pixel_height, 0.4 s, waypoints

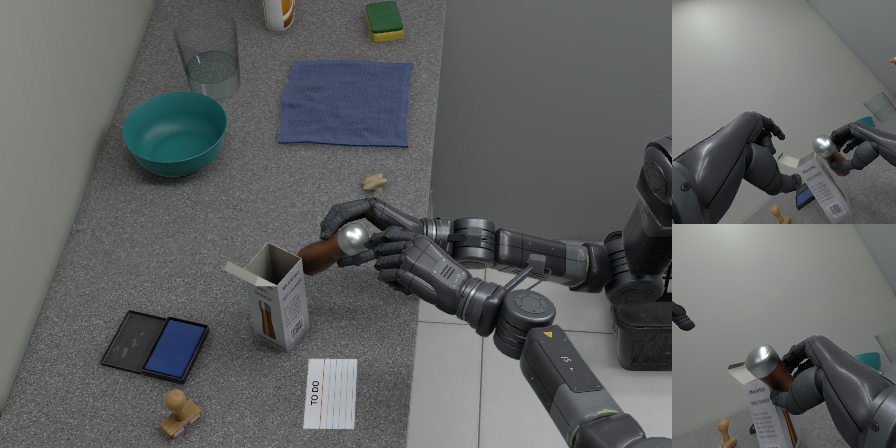R -67 1265 1121, -85 12 -51, -46 -64 62, 31, tips 15 22 125, 20 67 125, 4 69 126, -13 68 121, -28 64 109. L 5 1189 1015, -68 57 45, 48 82 -32, 39, tips 15 -10 124, 15 -84 125, 6 -44 74, -10 -40 66, -22 -39 60. Camera 1429, -4 74 68, 100 5 0

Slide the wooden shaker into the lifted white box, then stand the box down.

R340263182513500521485t501522495i500488497m500492498r500498499l500500500 L385263240500500500501t500499500i500500500m500500501r500500500l500500500
